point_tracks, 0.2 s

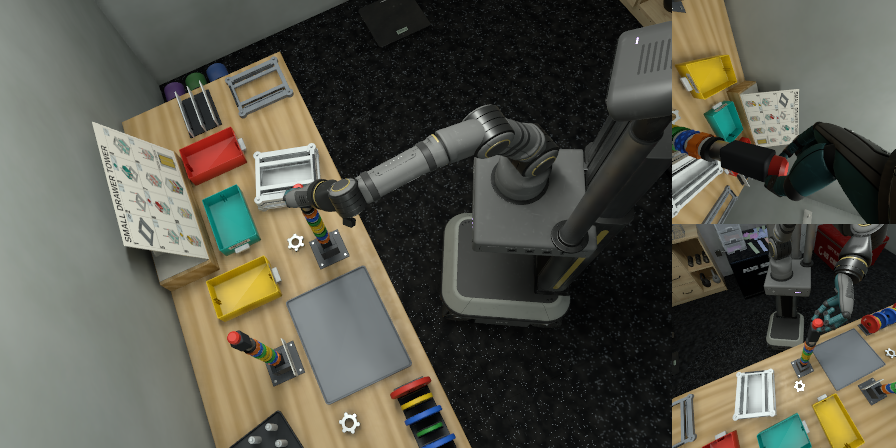R -88 -81 1240, -7 -36 93, -96 26 3, 12, tips 13 23 104, 13 57 105, 5 38 53. Base. Camera 2268, -16 -37 -92
0: (297.7, 205.6, 1.128)
1: (304.3, 186.9, 1.239)
2: (291.2, 190.5, 1.240)
3: (0.013, 0.023, 0.104)
4: (0.013, 0.057, 0.105)
5: (0.005, 0.038, 0.053)
base: (0.000, 0.000, 0.000)

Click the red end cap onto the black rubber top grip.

0: (297.7, 205.7, 1.129)
1: (304.5, 186.9, 1.240)
2: (290.9, 190.7, 1.241)
3: (0.013, 0.021, 0.104)
base: (0.000, 0.000, -0.001)
